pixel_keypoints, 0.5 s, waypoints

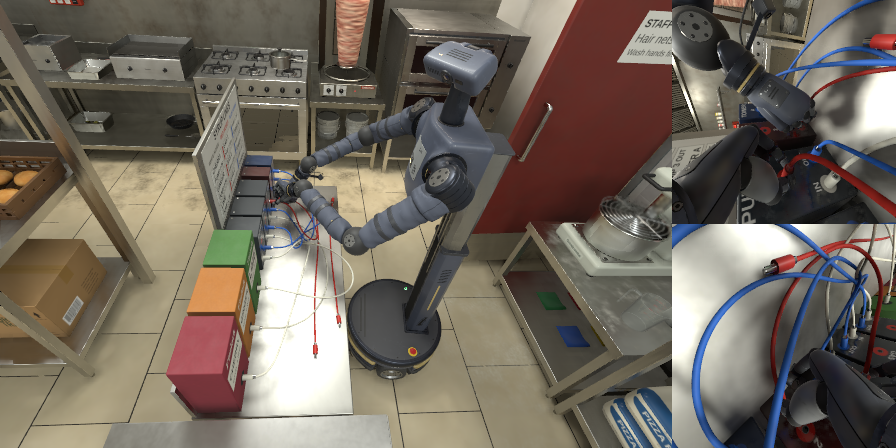R -253 -122 1484, -74 18 65, 0 96 -28, 2, tips 14 34 124, 16 58 126, 7 45 63, -10 43 56, -22 42 51. L -262 -101 1348, -75 49 44, 4 70 -71, 3, tips 15 -33 124, 16 -57 125, 6 -45 63, -10 -43 56, -22 -42 51. Base. Camera 1002, 6 -71 -70

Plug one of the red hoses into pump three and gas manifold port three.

R463451500446459499446462501t504531486i505469484m500499501r500500500l500500500 L455440495436465501437462494t506462480i508537477m500500500r500500500l500500500 B500500500
